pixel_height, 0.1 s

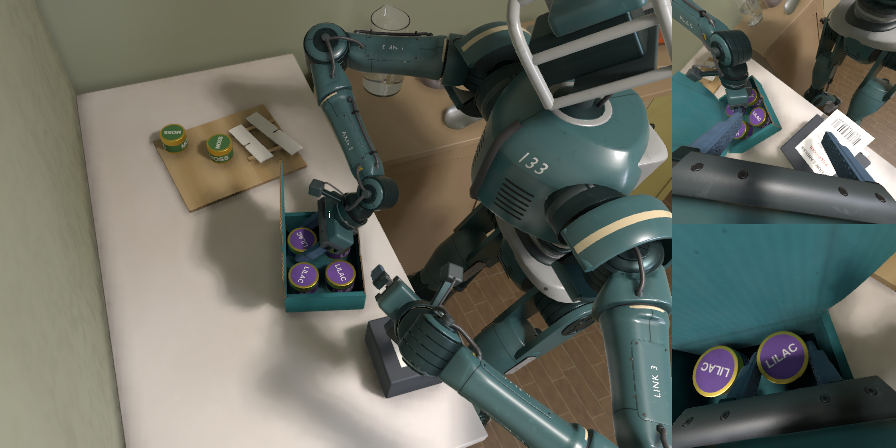R -33 932 637, -67 74 -5, -7 0 100, 58. L 141 787 438, 0 70 71, 73 49 -48, 110. Base. Camera 961, 3 80 59, 100 -4 0

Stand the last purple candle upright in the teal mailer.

R301243026500500500488 L403296174
